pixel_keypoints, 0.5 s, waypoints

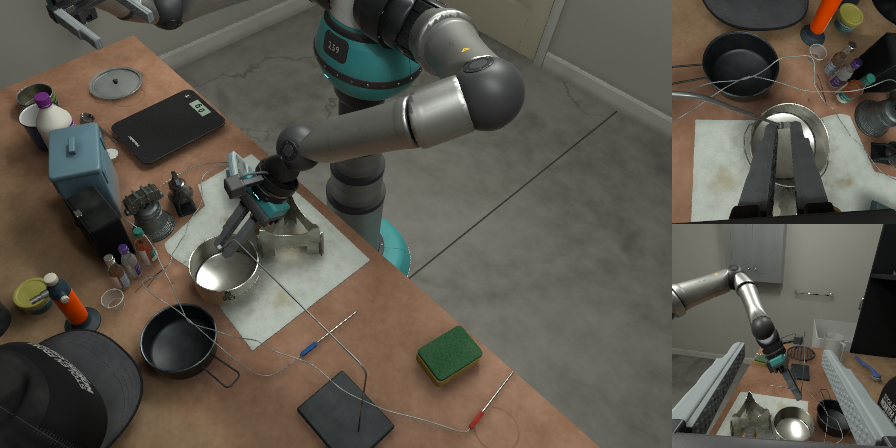R -324 -296 820, 75 57 -34, -66 60 -45, 80. L -183 36 907, -58 65 50, -63 -74 23, 12. Camera 878, 1 -62 -79

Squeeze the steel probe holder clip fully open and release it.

R239156500 L431471496387525497393540503
